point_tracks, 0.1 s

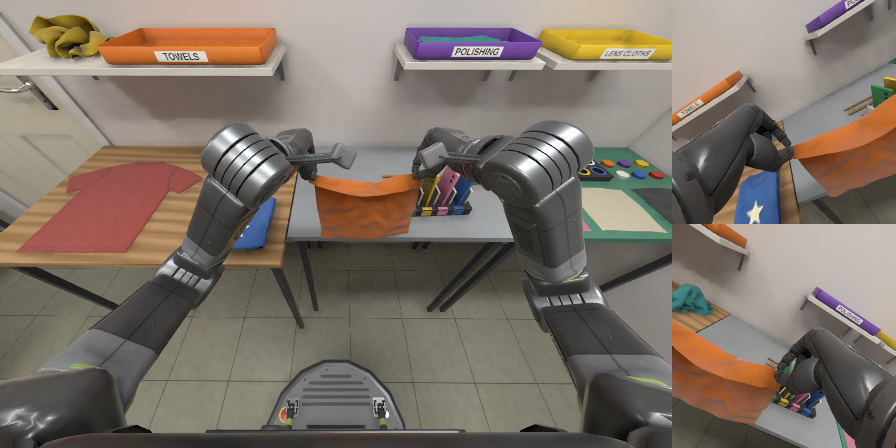R 166 -109 459, -17 29 94, -1 -96 29, 0, tips 15 39 124, 17 53 124, 7 45 67, -10 42 60, -22 41 54. L -48 -107 458, 17 29 94, 1 96 -30, 0, tips 16 -38 123, 17 -53 124, 6 -45 63, -10 -43 56, -22 -42 51. Base. Head 0 47. Camera 565, 0 -63 -78
0: (456.4, 130.0, 0.346)
1: (416.8, 174.1, 0.456)
2: (415.7, 165.5, 0.462)
3: (0.015, 0.039, 0.124)
4: (0.017, 0.053, 0.124)
5: (0.007, 0.045, 0.067)
6: (-0.010, 0.042, 0.060)
7: (-0.022, 0.041, 0.054)
10: (290.5, 131.3, 0.345)
11: (311.5, 175.2, 0.455)
12: (311.7, 166.6, 0.461)
13: (0.016, -0.038, 0.123)
14: (0.017, -0.053, 0.124)
15: (0.006, -0.045, 0.063)
16: (-0.010, -0.043, 0.056)
17: (-0.022, -0.042, 0.051)
base: (0.000, 0.000, 0.000)
head: (-0.001, 0.822)

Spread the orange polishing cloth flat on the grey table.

0: (457.2, 129.8, 0.345)
1: (417.4, 174.1, 0.455)
2: (416.3, 165.4, 0.461)
3: (0.016, 0.041, 0.123)
4: (0.017, 0.051, 0.124)
7: (-0.021, 0.041, 0.053)
10: (290.3, 131.0, 0.344)
11: (311.4, 175.2, 0.454)
12: (311.6, 166.3, 0.460)
13: (0.016, -0.047, 0.120)
14: (0.018, -0.045, 0.121)
16: (-0.010, -0.042, 0.056)
